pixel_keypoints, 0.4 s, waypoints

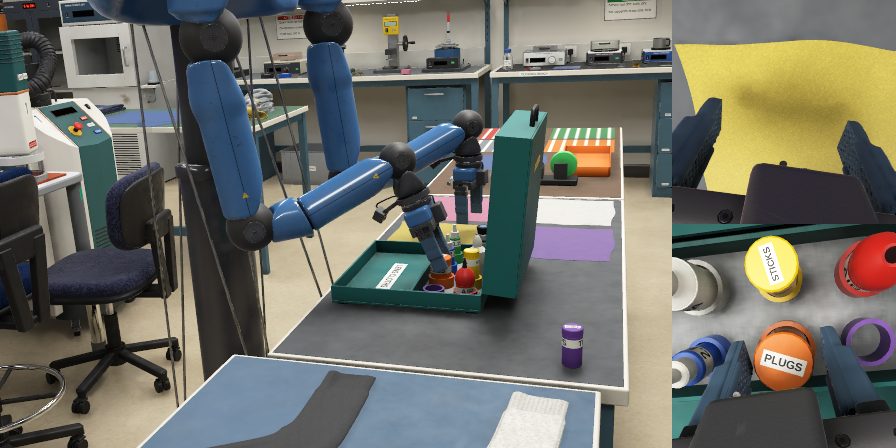R 216 73 1578, 42 90 15, -26 28 -92, 56. L 335 -26 1937, 7 96 28, -48 27 -83, 94. Base. Camera 586, -6 -96 -28

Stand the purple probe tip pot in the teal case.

R573449475600521475594539474 L630413500
